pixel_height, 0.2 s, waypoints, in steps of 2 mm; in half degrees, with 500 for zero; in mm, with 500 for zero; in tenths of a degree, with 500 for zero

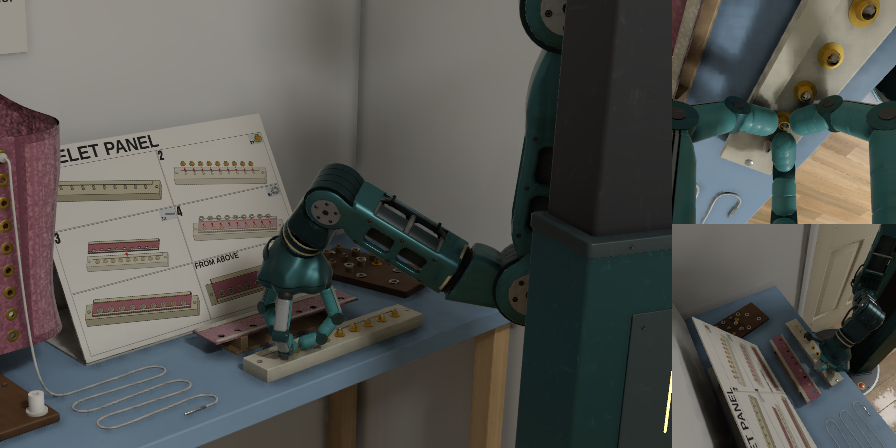R -41 618 1388, 0 100 0, 69 0 -72, 11, tips 0 -14 136, 12 7 136, -12 7 136. Base. Camera 1391, 1 30 95, 100 -3 0

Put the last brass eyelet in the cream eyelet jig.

R293345389500501500501t500500500i500501500m500501500 B500500500
